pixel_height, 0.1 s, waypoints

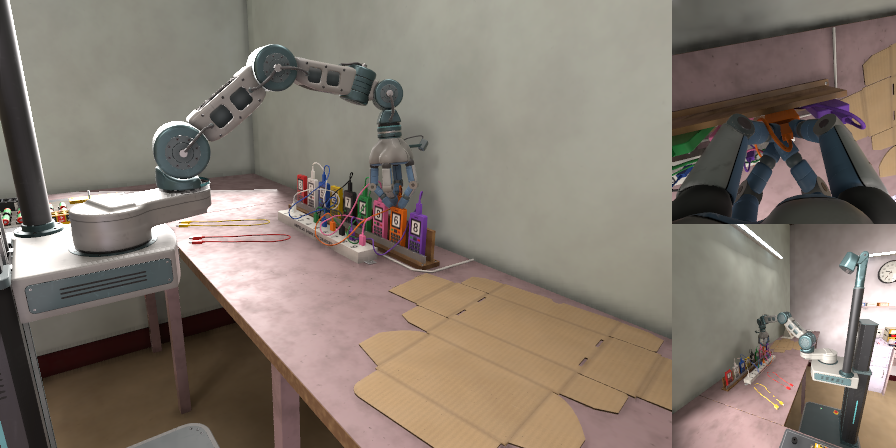R 149 276 1081, 10 99 -12, -38 -7 -92, 0, tips 0 -13 154, 18 0 158, 0 -3 146, -11 0 154. Base. Camera 416, 0 30 95, 100 -1 0

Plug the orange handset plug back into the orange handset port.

R393207124499500503500t500530477i449500450m500475474r542500459 B500500500
